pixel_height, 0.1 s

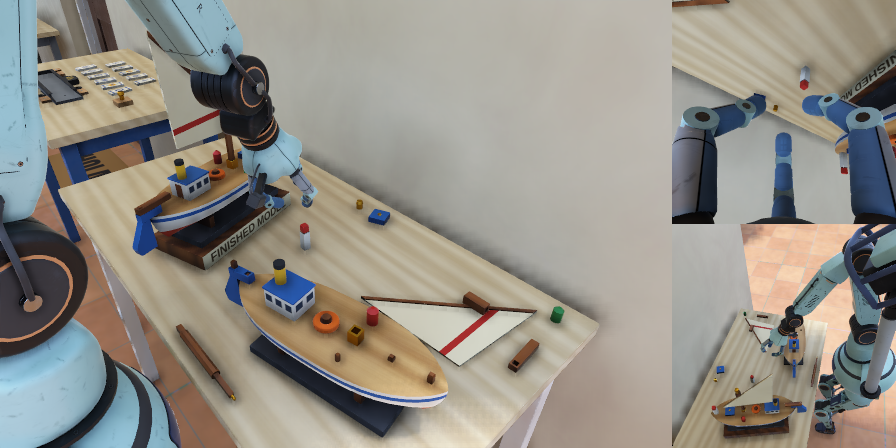R -77 406 685, 23 89 40, -76 -9 64, 41, tips 0 -28 147, 25 14 147, -25 14 147. Base. Camera 614, -1 57 82, 100 1 0

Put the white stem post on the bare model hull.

R297190181495507510501i500500500m500500500
